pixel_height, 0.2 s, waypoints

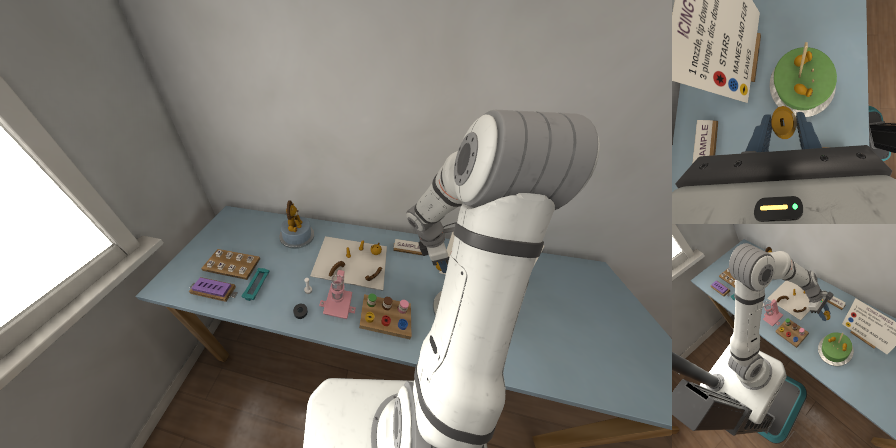R 347 573 459, 50 87 -5, -10 0 -99, 34. Base. Camera 778, 0 66 75, 100 0 0

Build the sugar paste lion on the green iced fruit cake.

R470267229500516499499 B501500500
